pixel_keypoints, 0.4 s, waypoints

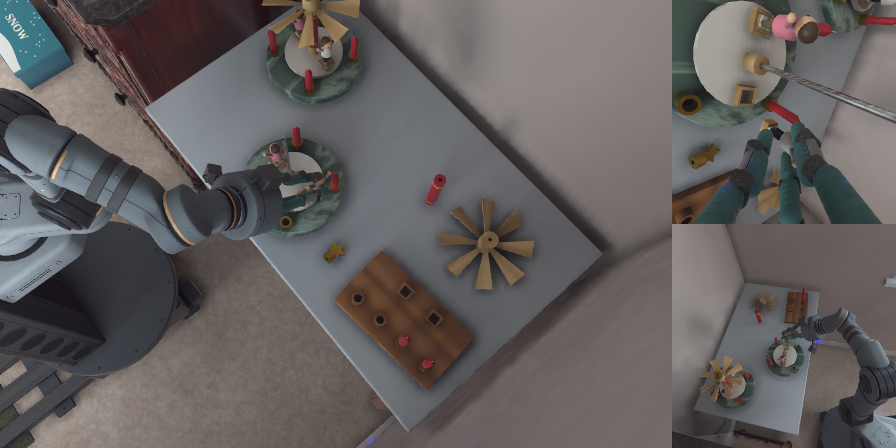R -39 -61 991, 57 -18 80, -24 -97 -6, 25. Camera 1051, 0 -31 -95

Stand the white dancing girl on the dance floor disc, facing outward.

R417463522464462521458430521
